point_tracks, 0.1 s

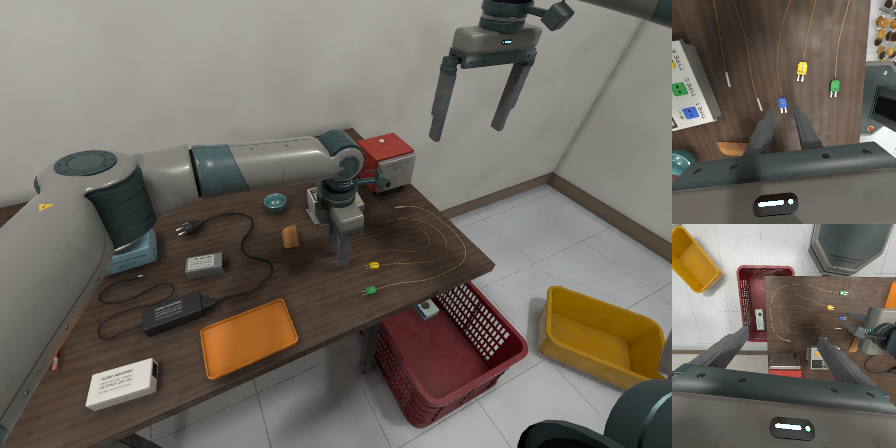R 252 -184 591, 0 71 70, -96 21 -21, 128. L 6 68 709, 0 71 70, 40 64 -66, 36. Camera 583, 0 -71 -70
0: (488.5, 58.7, 0.507)
1: (499.2, 121.5, 0.606)
2: (432.4, 132.4, 0.575)
10: (337.7, 214.2, 0.625)
11: (342.6, 261.3, 0.691)
12: (332.7, 244.1, 0.727)

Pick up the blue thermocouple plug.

0: (488.4, 59.1, 0.507)
1: (499.1, 121.8, 0.606)
2: (432.3, 132.8, 0.575)
10: (337.6, 215.7, 0.628)
11: (342.6, 262.4, 0.693)
12: (332.7, 245.3, 0.730)
